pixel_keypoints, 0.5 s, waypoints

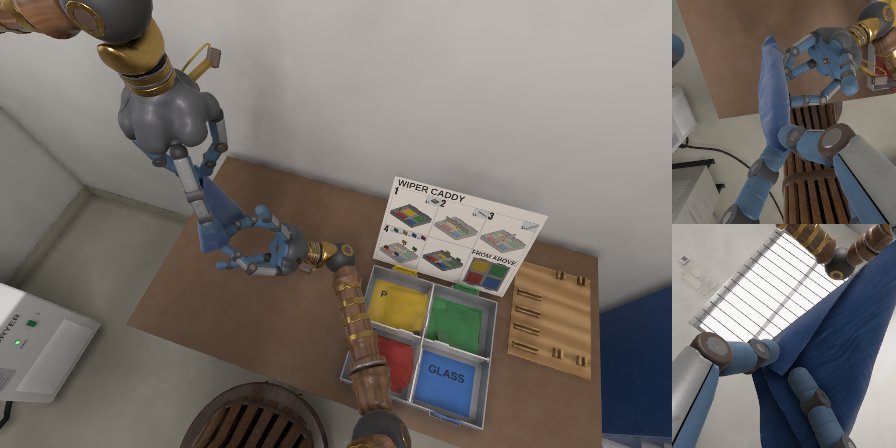R -232 37 784, -86 -18 -48, -8 -88 48, 20, tips 0 -20 179, 146 0 157, 0 19 178, -146 0 158. L -231 -93 605, 0 47 88, 95 -26 15, 0, tips 0 7 178, 115 0 177, -2 -8 179, -116 0 177. Base. Camera 1090, 0 -48 -88

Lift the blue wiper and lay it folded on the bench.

R441539493389543492390513496t500500500i500500500m500500500r500500500 L336339500371414501356419499t500471478i500500500m503541465 B500500500
